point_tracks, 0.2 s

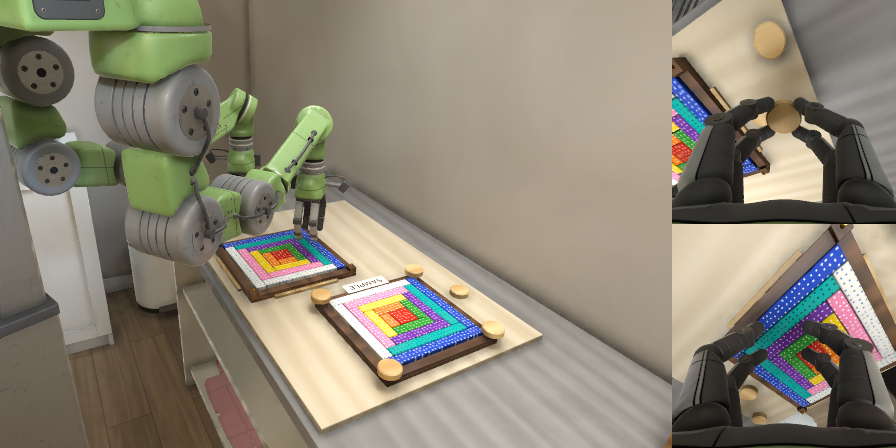R -63 14 1174, -5 90 42, -18 41 -89, 41, tips 19 -29 147, 18 29 147, -18 29 147, -18 -29 147. L -250 -60 1308, -5 91 42, -6 -42 91, 19, tips 19 17 145, 18 -18 146, -18 -18 145, -18 17 145. Base. Camera 594, 5 -91 -42
0: (310.3, 182.0, 1.123)
1: (311.7, 223.5, 1.202)
2: (305.9, 234.2, 1.147)
3: (0.019, -0.029, 0.147)
4: (0.018, 0.029, 0.147)
5: (-0.018, 0.029, 0.147)
6: (-0.018, -0.029, 0.147)
10: (240.6, 157.9, 1.258)
11: (242.9, 198.1, 1.326)
12: (241.2, 203.7, 1.290)
13: (0.019, 0.017, 0.145)
14: (0.018, -0.018, 0.146)
15: (-0.018, -0.018, 0.145)
16: (-0.018, 0.017, 0.145)
base: (0.000, 0.000, 0.000)

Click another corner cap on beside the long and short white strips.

0: (310.8, 182.2, 1.124)
1: (312.1, 223.7, 1.202)
2: (306.3, 234.3, 1.147)
10: (241.1, 158.1, 1.259)
11: (243.0, 199.3, 1.320)
12: (241.9, 202.7, 1.298)
13: (0.018, 0.008, 0.142)
14: (0.021, -0.007, 0.142)
15: (-0.015, -0.006, 0.141)
16: (-0.015, 0.005, 0.140)
base: (-0.005, -0.004, 0.038)
